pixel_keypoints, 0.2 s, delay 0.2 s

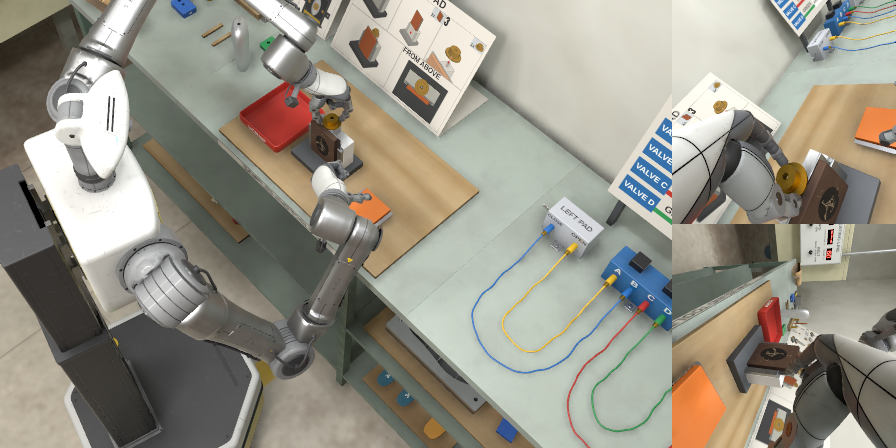R 25 -95 1844, 56 -14 82, -66 -68 33, 69, tips 9 -8 133, 17 107 136, 7 47 81, -11 43 72. L -10 -250 1917, -3 51 86, -98 14 -12, 22, tips 14 -23 134, 17 -76 136, 6 -47 80, -11 -43 71. Base. Camera 1677, 2 -52 -85

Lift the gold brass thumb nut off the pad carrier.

R480444500524457499496415500t500500500i500503499m500500500r500500499 L496289501489340501502339499t501494500i500509500m500500500r500500500 B500500500
